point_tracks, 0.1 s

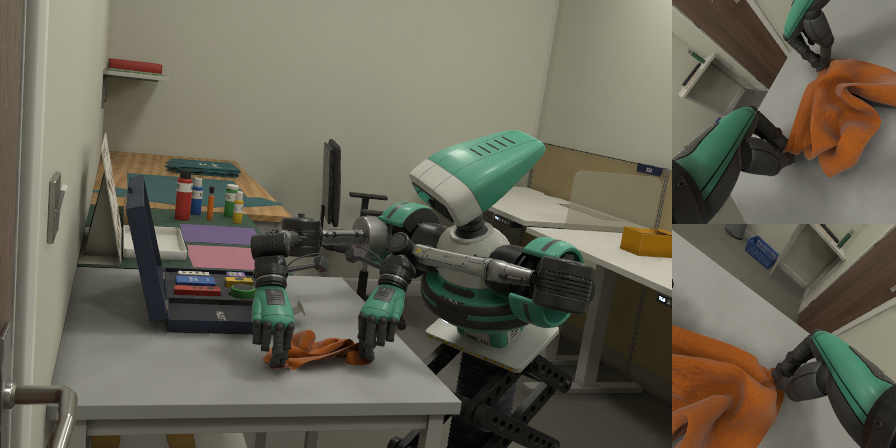R -108 255 1388, -10 98 17, 24 19 -95, 0, tips 15 40 124, 23 46 124, 6 45 125, -10 41 57, -22 41 52. L 60 252 1460, -13 98 14, 36 -8 93, 0, tips 15 -37 125, 24 -47 124, 5 -47 125, -10 -42 57, -22 -41 51. Base. Camera 541, 12 -97 -19
0: (282.6, 298.1, 1.368)
1: (276.0, 358.7, 1.398)
2: (277.8, 362.6, 1.379)
3: (0.015, 0.040, 0.124)
4: (0.023, 0.046, 0.124)
5: (0.006, 0.045, 0.125)
6: (-0.010, 0.041, 0.057)
7: (-0.022, 0.041, 0.052)
10: (374.7, 292.6, 1.443)
11: (367.7, 351.0, 1.470)
12: (364.4, 353.5, 1.451)
13: (0.015, -0.037, 0.125)
14: (0.024, -0.047, 0.124)
15: (0.005, -0.047, 0.125)
16: (-0.010, -0.042, 0.057)
17: (-0.022, -0.041, 0.051)
base: (0.000, 0.000, 0.000)

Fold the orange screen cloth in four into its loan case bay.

0: (283.3, 291.1, 1.365)
1: (276.6, 352.0, 1.395)
2: (278.4, 355.8, 1.376)
3: (0.017, 0.050, 0.120)
4: (0.022, 0.042, 0.123)
5: (0.005, 0.041, 0.123)
6: (-0.011, 0.043, 0.056)
7: (-0.021, 0.041, 0.051)
10: (375.3, 286.9, 1.441)
11: (368.3, 345.5, 1.467)
12: (365.0, 348.0, 1.449)
13: (0.017, -0.053, 0.120)
14: (0.022, -0.042, 0.122)
15: (0.005, -0.041, 0.122)
16: (-0.011, -0.043, 0.056)
17: (-0.021, -0.042, 0.051)
